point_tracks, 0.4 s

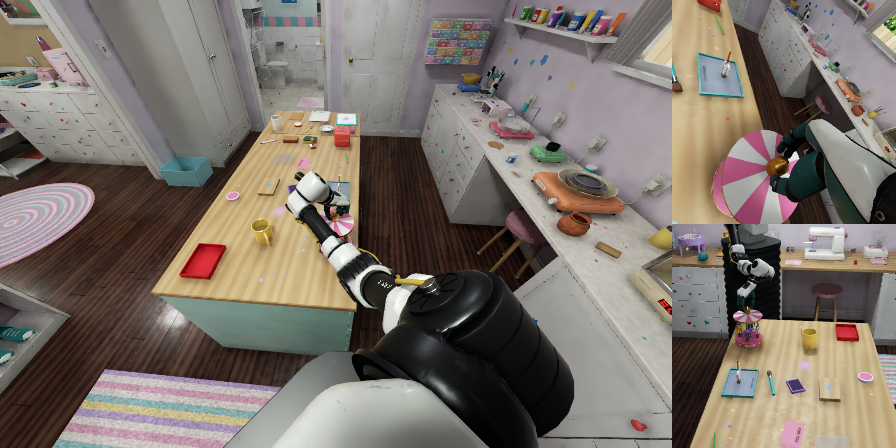R -4 -36 864, -2 68 73, 76 -47 46, 32, tips 15 23 124, 24 71 126, 6 70 126, -10 40 66, -21 39 60. Base. Head -44 47. Camera 803, 0 -69 -73
0: (334.5, 189.0, 0.777)
1: (328.8, 216.8, 0.853)
2: (339.0, 210.7, 0.876)
3: (0.015, 0.023, 0.124)
4: (0.024, 0.071, 0.126)
5: (0.006, 0.070, 0.126)
6: (-0.010, 0.040, 0.066)
7: (-0.021, 0.039, 0.060)
base: (0.000, 0.000, 0.000)
head: (-0.762, 0.813)

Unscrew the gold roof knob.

0: (333.9, 188.9, 0.777)
1: (328.7, 213.9, 0.863)
2: (338.9, 213.6, 0.865)
3: (0.015, 0.027, 0.125)
4: (0.024, 0.062, 0.126)
5: (0.007, 0.061, 0.126)
7: (-0.021, 0.039, 0.059)
